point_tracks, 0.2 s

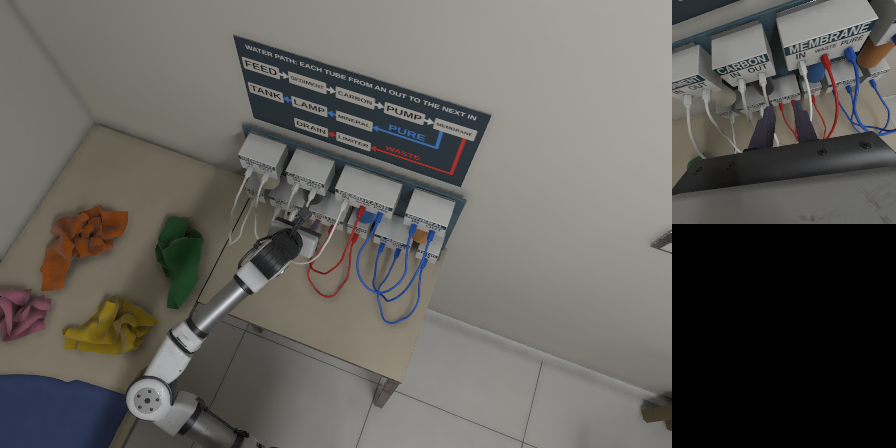R -66 -2 1317, 30 -33 89, 91 37 -17, 26. Base. Camera 1535, -1 -40 -91
0: (288.8, 240.2, 1.210)
1: (298.9, 218.7, 1.321)
2: (316.2, 225.8, 1.313)
base: (0.000, 0.000, 0.000)

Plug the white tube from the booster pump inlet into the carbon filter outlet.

0: (284.5, 253.7, 1.172)
1: (288.1, 227.7, 1.287)
2: (321.1, 241.7, 1.272)
